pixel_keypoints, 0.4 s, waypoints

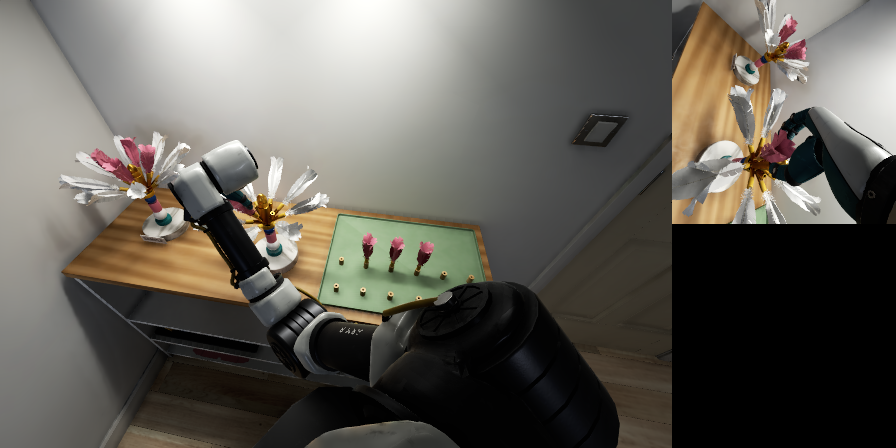R -233 -60 679, 16 40 90, -78 -51 37, 44, tips 15 17 124, 24 76 126, 7 76 125, -10 42 60, -22 40 54. Base. Head -46 46. Camera 1552, 0 -69 -72

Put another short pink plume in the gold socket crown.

R376417492411469495396452491t500500500i500500500r500498505l501500505 B500500500
